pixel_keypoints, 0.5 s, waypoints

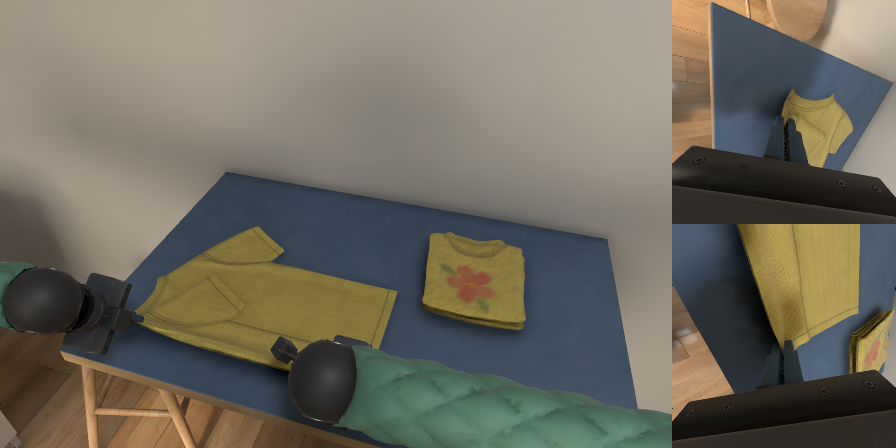R 28 238 740, 17 31 93, 25 -93 26, 4. L -342 165 835, 18 31 93, 25 -93 27, 4. Camera 669, 0 -79 -61

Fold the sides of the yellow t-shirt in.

R504733499514754496520716502 L252629498302628501294661497
